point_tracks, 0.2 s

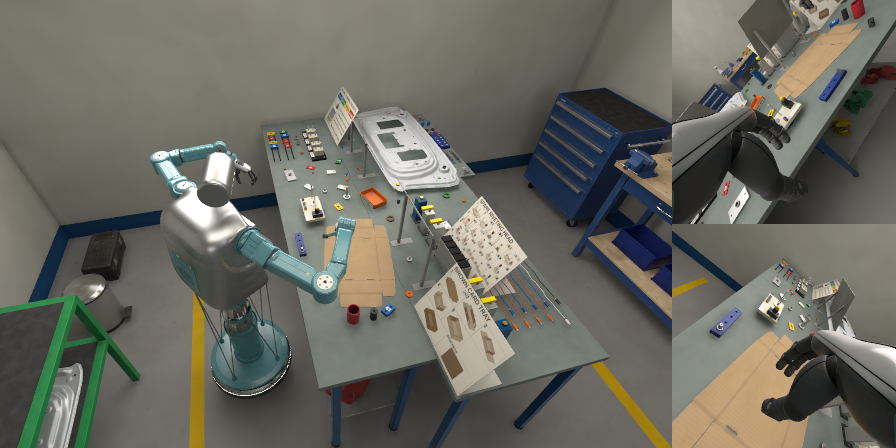R 17 81 1684, 0 73 68, -7 -68 73, 45, tips 15 17 125, 24 76 125, 6 77 125. L -482 -225 2009, 1 72 69, -100 -3 5, 56, tips 15 -12 124, 24 -82 125, 7 -83 125. Base. Camera 1466, 0 -73 -69
0: (339.2, 221.3, 1.602)
1: (339.4, 246.2, 1.660)
2: (338.3, 235.8, 1.708)
3: (0.015, 0.017, 0.125)
4: (0.024, 0.076, 0.125)
5: (0.006, 0.077, 0.125)
10: (241.3, 162.4, 1.926)
11: (238.3, 180.9, 2.011)
12: (252.3, 181.3, 2.007)
13: (0.015, -0.012, 0.124)
14: (0.024, -0.082, 0.125)
15: (0.007, -0.083, 0.125)
base: (0.000, 0.000, 0.000)

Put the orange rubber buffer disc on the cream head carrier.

0: (339.1, 221.3, 1.602)
1: (339.4, 246.2, 1.660)
2: (338.3, 235.8, 1.708)
3: (0.016, 0.017, 0.125)
10: (241.3, 162.3, 1.926)
11: (238.4, 180.8, 2.011)
12: (252.3, 181.2, 2.007)
13: (0.015, -0.011, 0.124)
base: (0.001, -0.032, 0.104)
